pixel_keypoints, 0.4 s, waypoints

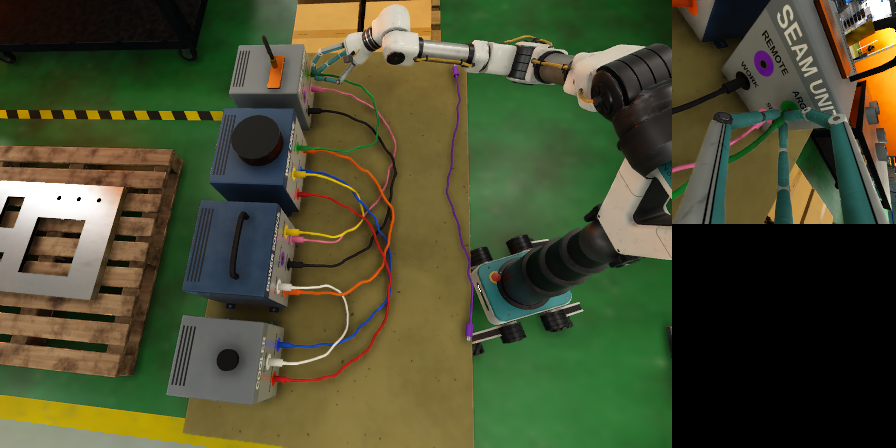R -61 -469 1192, -74 17 65, -28 -96 -7, 9, tips 0 -13 198, 6 3 197, -12 6 198. Base. Camera 1089, -12 -32 -94

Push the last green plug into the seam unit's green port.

R507248501480279501477269501t499514495i493496497m516485492 B500499500
